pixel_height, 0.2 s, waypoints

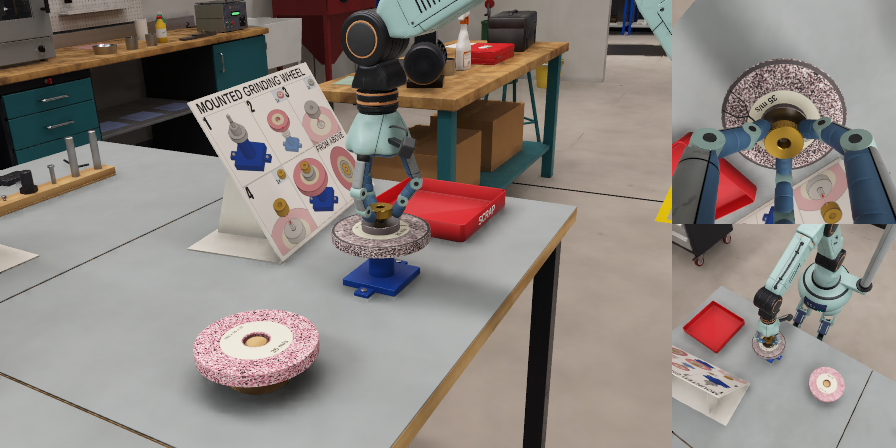R 49 358 965, 0 100 0, -99 0 13, 31, tips 0 -23 146, 20 12 146, -20 12 146. Base. Camera 476, -2 37 93, 100 5 0

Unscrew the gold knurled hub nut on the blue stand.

R379207119500445500485t500515493i482487490m520488489 B500500500
